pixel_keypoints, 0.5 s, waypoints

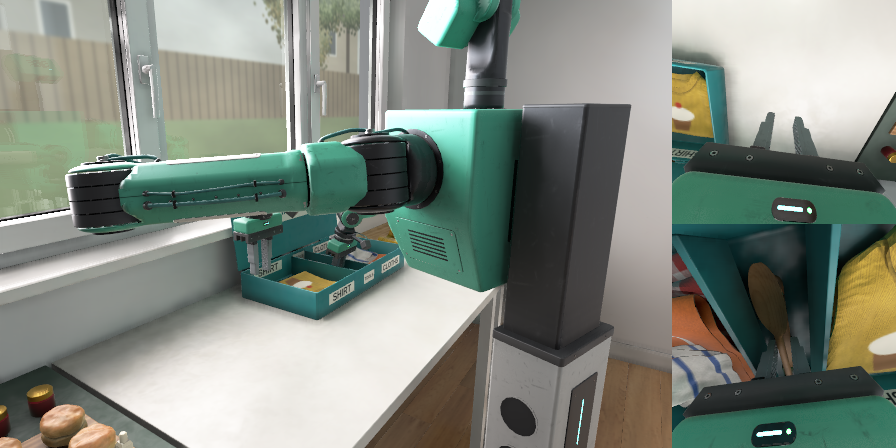R 1 158 1494, -20 91 37, -56 20 -80, 20. L -174 99 1047, 0 97 24, -58 20 -79, 28. Base. Camera 543, 0 -97 -24

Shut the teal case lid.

R508513496 L422487500 B500500500
